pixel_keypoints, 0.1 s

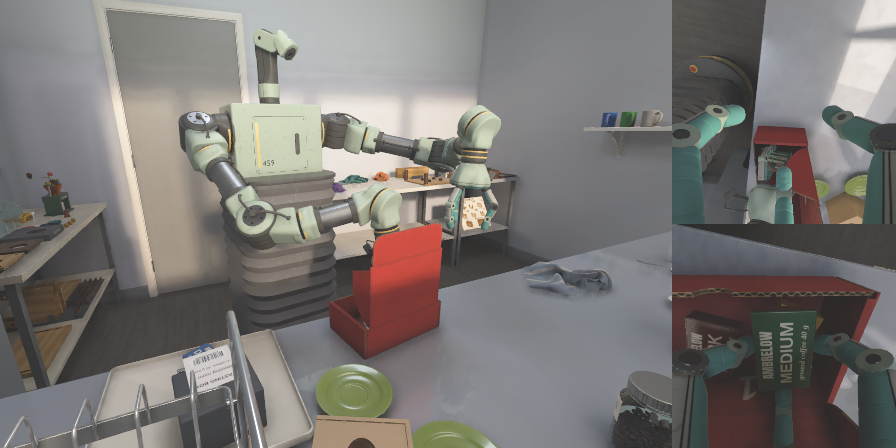R 153 179 799, 21 96 20, 98 -22 -1, 60, tips 0 -38 146, 34 19 147, -32 18 146. L 328 -7 855, -6 97 25, 90 16 -40, 85, tips 0 50 147, 44 -25 146, -43 -25 147. Base. Camera 1238, -2 -96 -27

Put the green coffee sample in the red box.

R553547503549621503575612503t500504499i495496499m504497499 L633425500647500500604490500t500500500i501500500m500500500 B500500500
